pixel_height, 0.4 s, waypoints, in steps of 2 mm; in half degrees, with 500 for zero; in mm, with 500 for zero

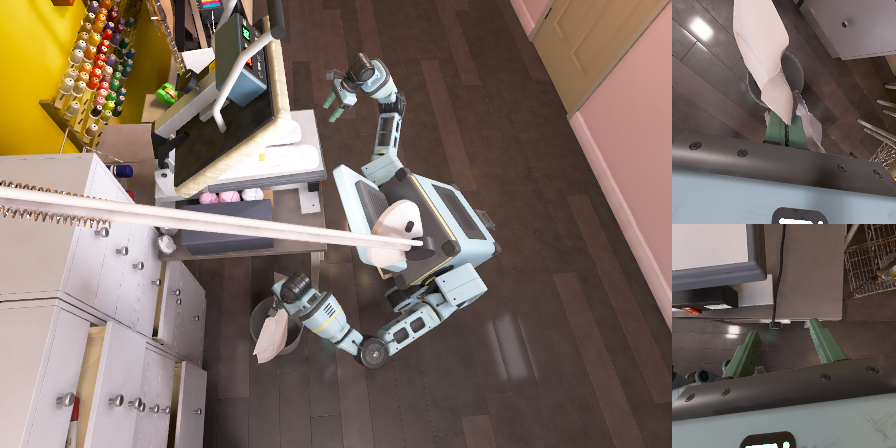R 33 1069 1038, -50 85 -16, -31 0 95, 62. L -124 1330 373, -31 95 -3, -60 -17 78, 2. Camera 1986, 5 88 47, 100 -5 0

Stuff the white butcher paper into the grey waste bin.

R328111459 L285312249501499506498
